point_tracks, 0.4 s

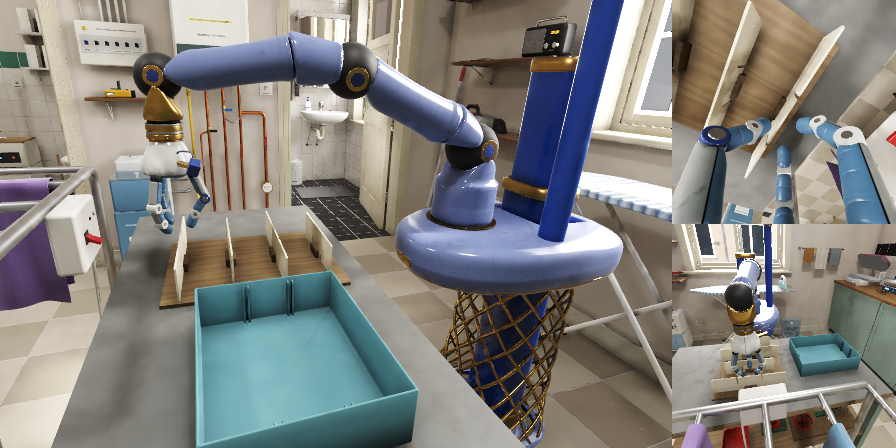R -297 -4 706, -3 94 34, -95 8 -30, 34, tips 0 -25 146, 22 12 146, -22 13 146. Base. Camera 353, 3 -94 -34
0: (167.0, 155.8, 0.665)
1: (190.3, 219.5, 0.714)
2: (158.9, 221.7, 0.698)
3: (0.000, -0.025, 0.146)
4: (0.022, 0.012, 0.146)
5: (-0.022, 0.013, 0.146)
base: (0.000, 0.000, 0.000)

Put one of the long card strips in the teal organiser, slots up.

0: (169.0, 177.0, 0.682)
1: (188.1, 238.2, 0.728)
2: (164.8, 240.1, 0.716)
3: (0.000, -0.019, 0.146)
4: (0.015, 0.009, 0.147)
5: (-0.015, 0.009, 0.147)
